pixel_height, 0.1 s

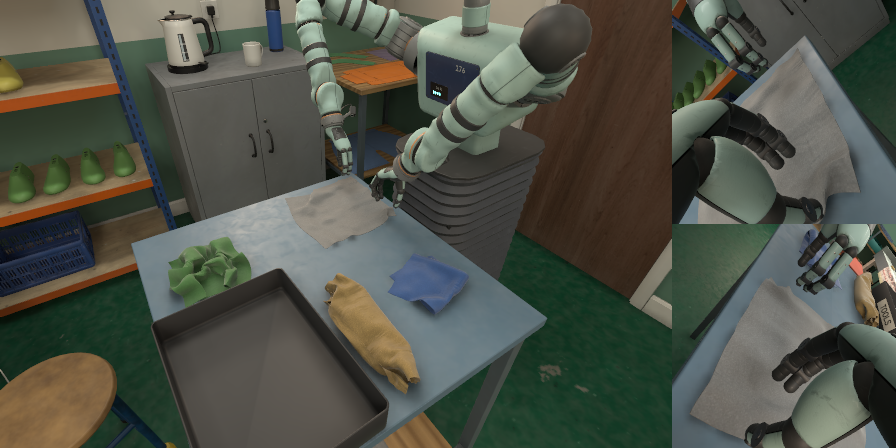R 16 522 960, 0 100 -1, 33 -1 -95, 38, tips 13 14 105, 18 65 106, 3 65 105. L 126 523 790, 0 100 1, 70 1 -72, 37, tips 13 -14 105, 17 -64 105, 3 -64 105. Base. Camera 576, -1 60 80, 100 1 0

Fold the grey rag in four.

R340167054500516500501t500499500i500501500m500500500 L385200054500484500501t500500500i500500500m500500500 B500500500
